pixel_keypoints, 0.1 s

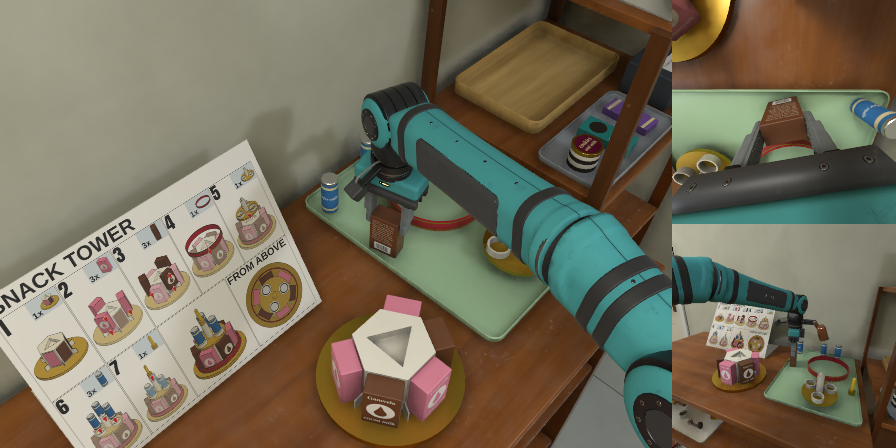R 88 -7 1130, 0 66 75, -86 -38 34, 53. Camera 918, -1 -66 -75

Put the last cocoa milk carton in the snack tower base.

R556405487569494489534471488
